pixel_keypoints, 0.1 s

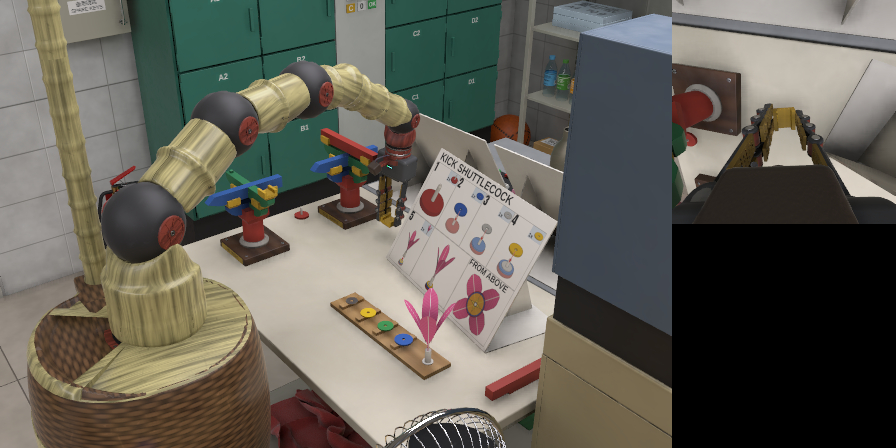R 140 -23 1981, -6 83 55, 71 42 -57, 33. Base. Camera 983, -3 -88 -47

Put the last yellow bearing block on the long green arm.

R549412480538470480551481482 B500500500
